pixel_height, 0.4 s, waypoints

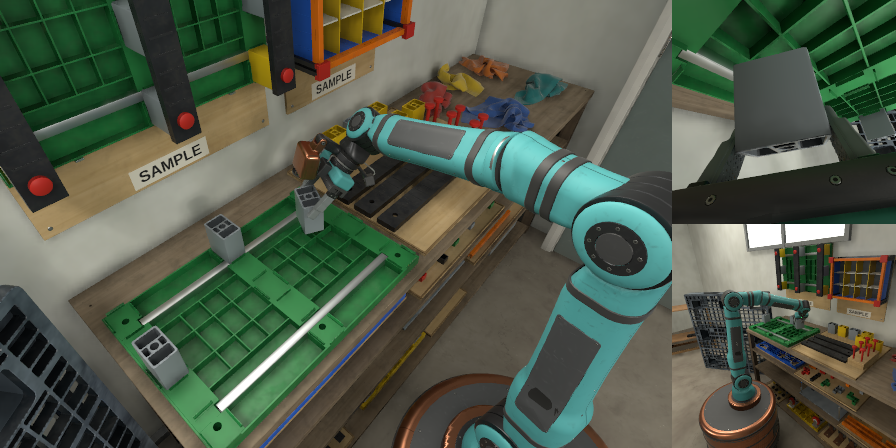R -64 658 748, -64 74 -23, 35 1 -94, 76. Camera 788, 0 70 72, 100 -1 0

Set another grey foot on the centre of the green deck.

R277241120499461500493
